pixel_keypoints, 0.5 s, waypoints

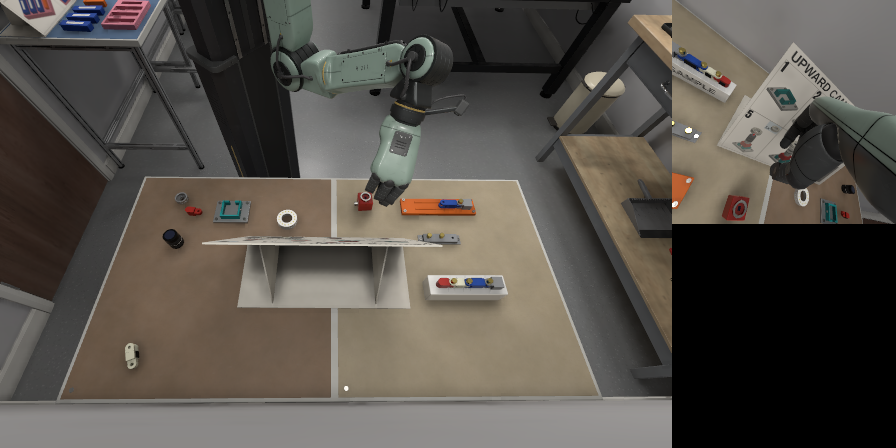R 110 -76 680, -15 39 91, -23 88 -41, 16, tips 19 32 149, 20 80 150, 8 53 90, -14 48 79. Base. Camera 741, 2 -50 -86

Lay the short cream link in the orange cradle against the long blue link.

R471398298473441337466469327t500500500i500500500m500500500r500500500 B500500500
